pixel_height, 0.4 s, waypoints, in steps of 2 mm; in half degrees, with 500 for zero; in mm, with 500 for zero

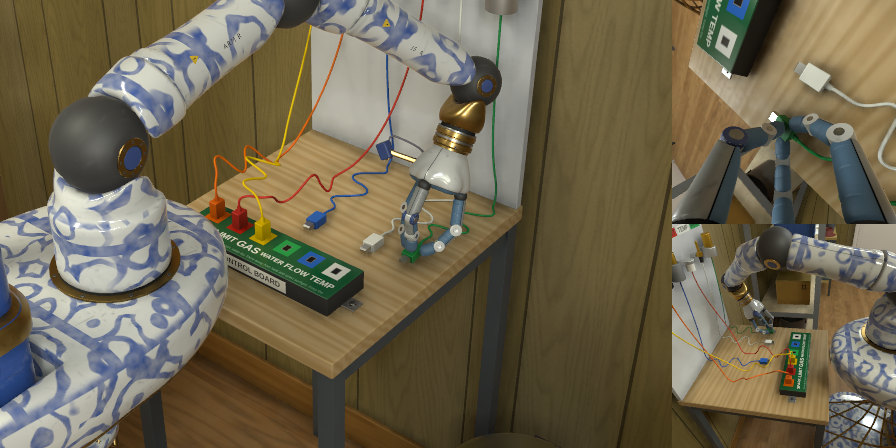R 116 948 1352, -34 86 -39, 52 51 68, 11, tips 0 -8 145, 15 7 145, -15 7 145. Camera 1717, 0 56 83, 100 0 0

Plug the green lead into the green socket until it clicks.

R411210415541466506489t500503499i482496491m518496490
